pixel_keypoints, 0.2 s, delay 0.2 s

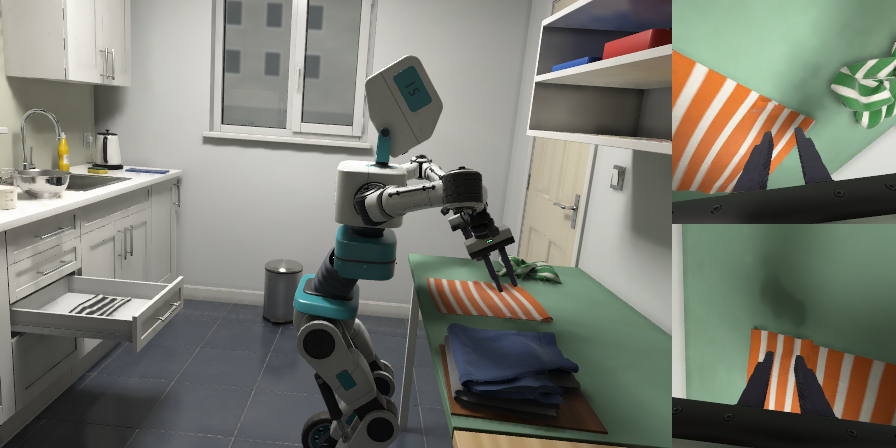R 495 176 1554, 42 89 20, -91 40 14, 32. L 512 109 1866, 41 91 -4, 73 -30 61, 33. Base. Camera 1353, 7 -98 -20

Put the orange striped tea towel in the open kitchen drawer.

R661529501684579501664590501 L638494493654538501648546490 B500500500
